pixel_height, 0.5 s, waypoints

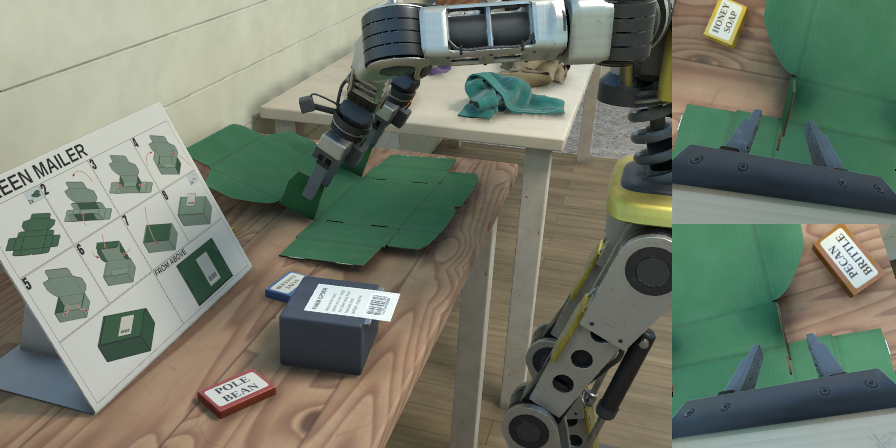R 65 538 1631, -42 89 18, 39 0 92, 60. L -30 539 1402, -42 89 18, 39 0 92, 59. Base. Camera 612, 0 40 92, 100 0 0

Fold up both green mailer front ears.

R373146073498500495500 L326186073498500494501
